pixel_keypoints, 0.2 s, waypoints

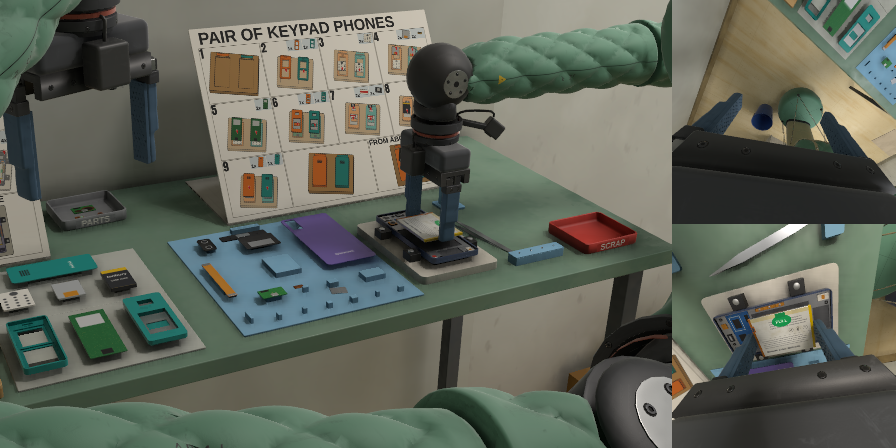R 132 -6 1380, -3 91 40, 45 37 -81, 78. L -211 -50 837, -3 91 41, 64 -30 71, 110. Camera 604, 3 -91 -41

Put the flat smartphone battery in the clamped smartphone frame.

R597379502575480501610517504 L242204500
